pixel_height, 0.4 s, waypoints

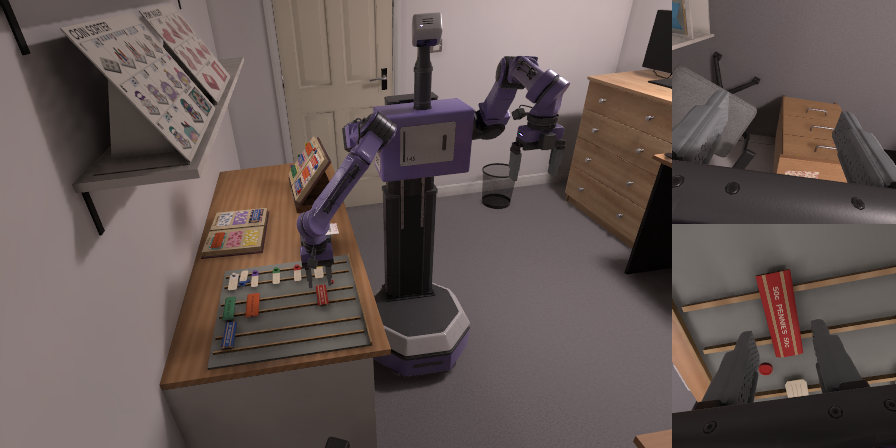R -113 810 1035, -1 100 0, -99 -1 -12, 49. L 473 474 1001, 0 100 0, 99 0 10, 94. Base. Camera 884, -4 51 86, 100 8 0

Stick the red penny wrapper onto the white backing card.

R320283064500499499495 L532172410 B500500500
